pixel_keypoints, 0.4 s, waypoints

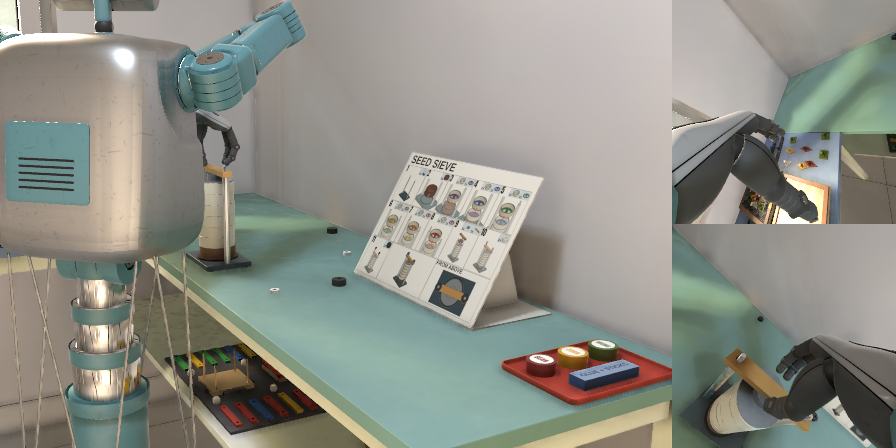R -293 -155 1918, -1 98 21, 87 -10 48, 39, tips 16 20 125, 24 74 125, 6 73 125. L -751 -273 2061, 0 98 21, -28 20 -94, 96, tips 15 12 123, 24 -106 124, 7 -106 125. Base. Camera 1273, 0 -98 -21

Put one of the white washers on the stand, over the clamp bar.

R378321499366397498391394500t500496499i500503500m500504500 L210273500t500500500i500500500m500500500 B500500500
